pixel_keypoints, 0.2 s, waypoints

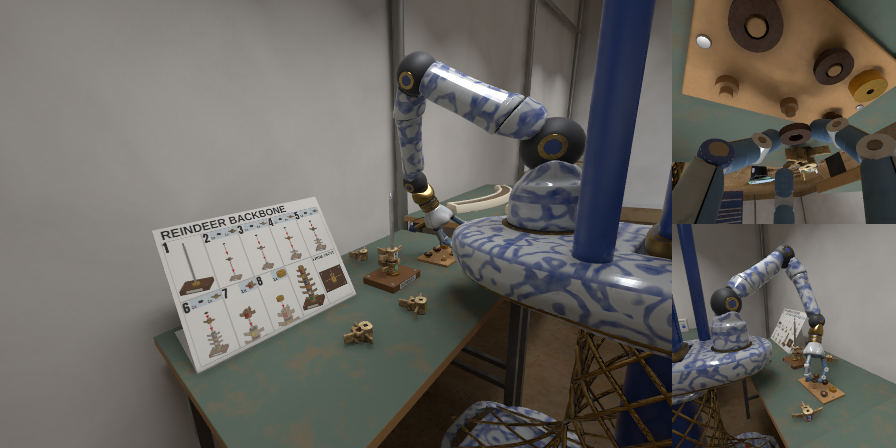R 396 64 1006, 58 79 21, 58 -58 57, 37, tips 0 -11 146, 27 18 148, -31 18 147. Base. Camera 1168, -8 -96 -26

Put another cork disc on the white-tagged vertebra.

R595463473611512480615500474t500503499i495495499m500500500 B500500500
